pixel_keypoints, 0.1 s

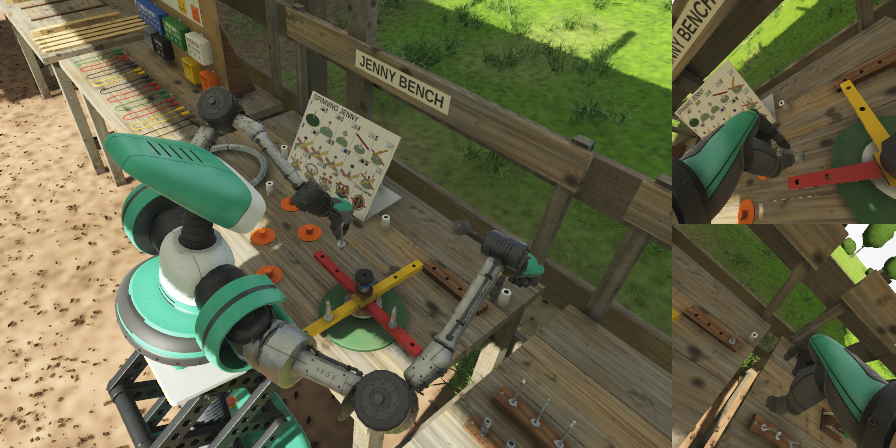R 361 135 1041, 0 74 67, 73 -46 50, 42, tips 15 7 125, 15 86 125, 6 43 74, -10 41 65, -21 39 59. L 14 24 1312, 1 72 69, -62 55 -56, 0, tips 15 -36 125, 16 -57 126, 6 -45 63, -10 -43 56, -22 -41 51. Base. Camera 1081, 0 -74 -67

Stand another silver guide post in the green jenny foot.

R680533500659603501673582498t500500500i500500500m500500500r500500500l500500500 L499481484498534485503528485t502484495i503517494m500500500r500500500l501501500 B500500500
